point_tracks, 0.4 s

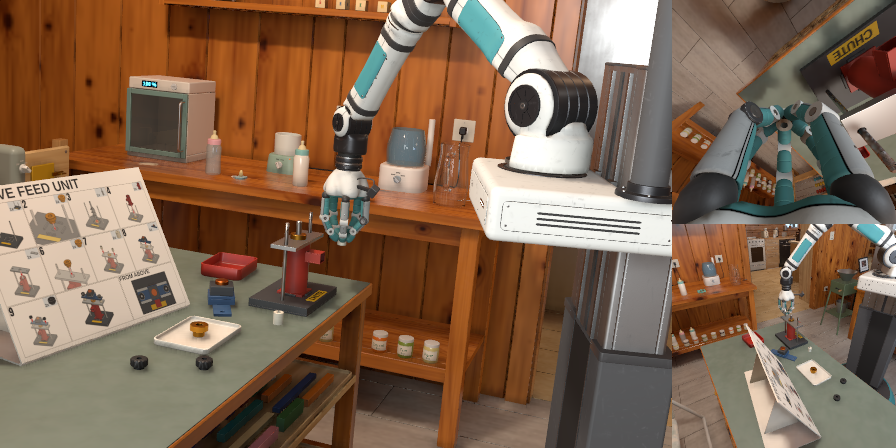R 15 24 1915, -8 97 21, -94 -15 32, 14, tips 0 -14 147, 13 -5 146, 8 13 147, -8 13 147, -14 -4 146. Camera 565, 8 -97 -22
0: (346.3, 181.0, 1.890)
1: (348.9, 235.0, 1.910)
2: (334.8, 232.7, 1.920)
3: (0.000, -0.014, 0.147)
4: (0.013, -0.005, 0.146)
5: (0.008, 0.013, 0.147)
6: (-0.008, 0.013, 0.147)
7: (-0.014, -0.004, 0.146)

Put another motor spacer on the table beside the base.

0: (348.9, 212.8, 1.913)
1: (348.7, 265.2, 1.936)
2: (340.3, 263.7, 1.942)
3: (0.000, 0.004, 0.137)
4: (-0.006, 0.002, 0.132)
5: (-0.005, -0.009, 0.131)
6: (0.004, -0.009, 0.131)
7: (0.009, 0.003, 0.131)
